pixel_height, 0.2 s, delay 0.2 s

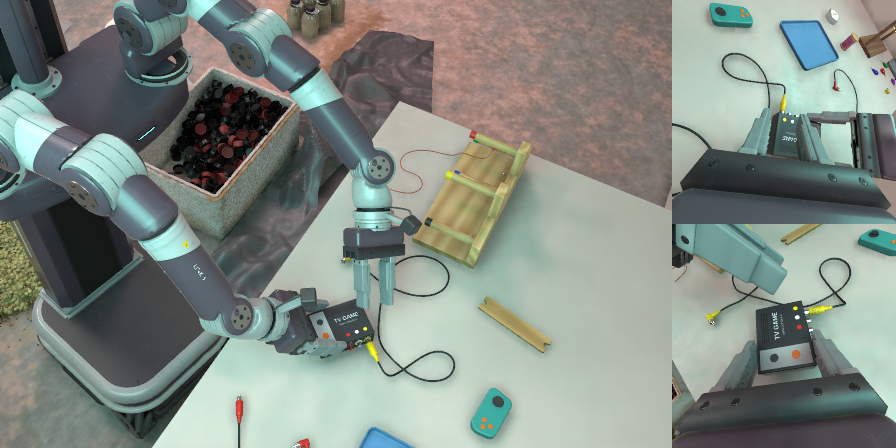R 46 1087 601, 71 65 28, 36 1 -93, 75. L 124 1038 630, 6 67 -74, -88 -30 -35, 37. Camera 1125, 4 80 60, 100 -6 0

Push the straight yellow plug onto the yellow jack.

R327326038500500500490 L372267104501501501500
